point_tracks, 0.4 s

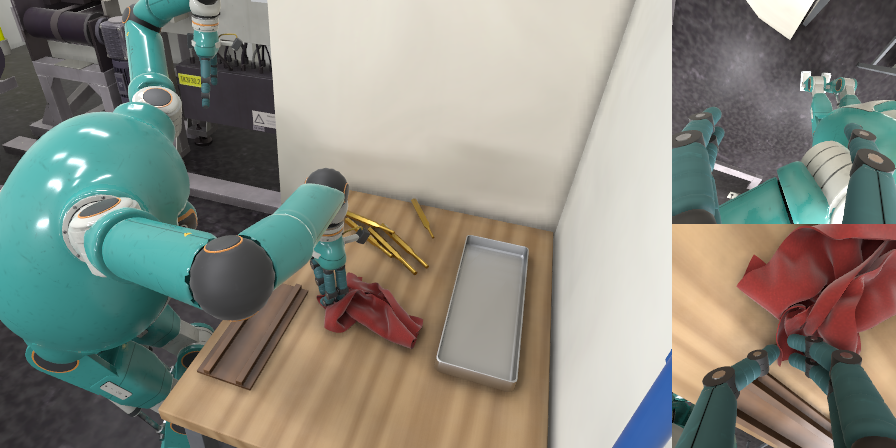R -18 131 961, -1 80 60, 46 54 -71, 8, tips 0 -13 146, 12 12 147, -12 12 147. L -316 -331 1237, -11 81 58, 14 59 -80, 126, tips 0 75 145, 12 -74 147, -12 -74 147. Base. Camera 1583, 1 -80 -60
0: (325.6, 242.9, 0.889)
1: (322.5, 286.8, 0.971)
2: (329.1, 296.1, 0.951)
3: (0.000, -0.013, 0.146)
4: (0.012, 0.012, 0.147)
5: (-0.012, 0.012, 0.147)
10: (205.1, 39.5, 1.168)
11: (204.9, 100.7, 1.179)
12: (208.7, 78.4, 1.295)
13: (0.000, 0.075, 0.145)
14: (0.012, -0.074, 0.147)
15: (-0.012, -0.074, 0.147)
base: (0.000, 0.000, 0.000)

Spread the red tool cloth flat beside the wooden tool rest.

0: (325.6, 242.9, 0.889)
1: (323.5, 288.1, 0.968)
2: (328.2, 294.7, 0.954)
3: (0.000, -0.006, 0.146)
4: (0.012, 0.003, 0.147)
5: (-0.012, 0.003, 0.147)
10: (205.2, 39.5, 1.167)
11: (205.0, 100.7, 1.179)
12: (208.8, 78.4, 1.295)
